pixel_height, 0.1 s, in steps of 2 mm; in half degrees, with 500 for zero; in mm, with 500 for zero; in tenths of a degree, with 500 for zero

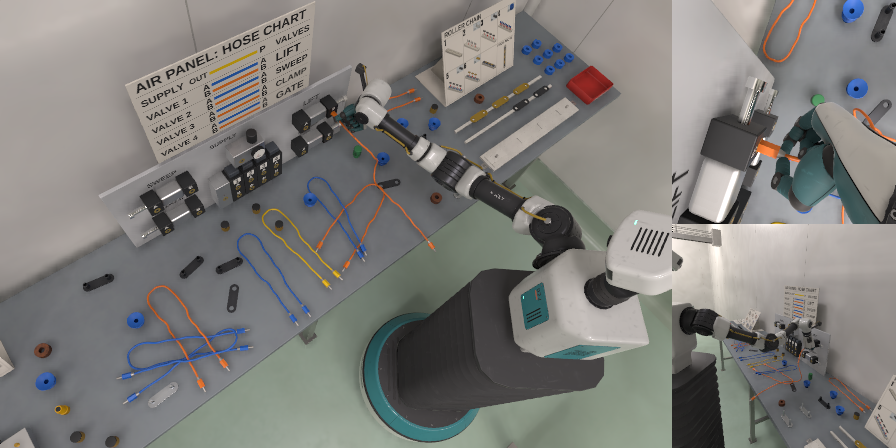R 139 1219 948, -76 65 -8, 56 71 43, 0, tips 17 35 106, 19 51 108, 7 45 63, -10 43 55, -22 42 51. Base. Camera 2301, 10 90 43, 99 -11 0

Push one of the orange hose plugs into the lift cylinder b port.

R334120542501500500500t502513493i503485489m500500500r500500500l500500500 B500500500
